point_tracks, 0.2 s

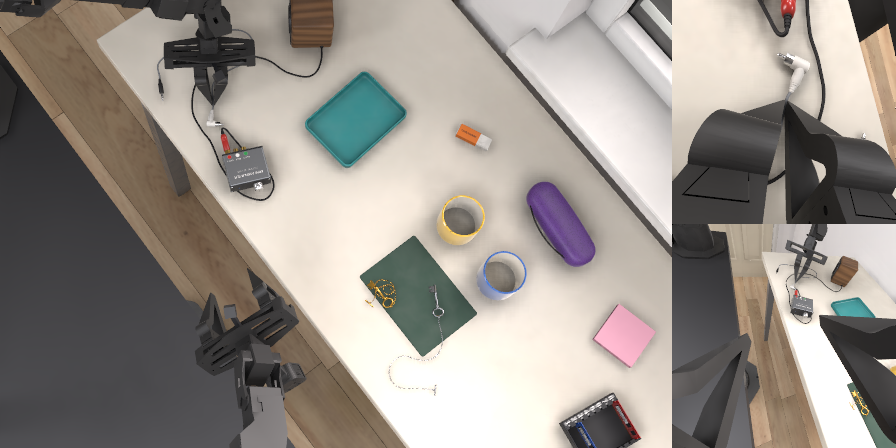R -148 94 1413, -25 -67 70, 82 -54 -22, 66. L -213 -220 1690, -4 67 74, -99 5 -10, 2. Camera 2449, 6 -26 -96
0: (248.3, 351.2, 1.329)
1: (209.2, 303.6, 1.422)
2: (256.4, 272.6, 1.404)
10: (207.6, 39.4, 1.601)
11: (205.0, 95.8, 1.689)
12: (217.9, 95.3, 1.691)

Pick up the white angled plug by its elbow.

0: (248.3, 351.3, 1.329)
1: (209.2, 303.7, 1.422)
2: (256.5, 272.6, 1.404)
10: (206.6, 37.2, 1.601)
11: (204.1, 93.3, 1.690)
12: (216.4, 92.9, 1.692)
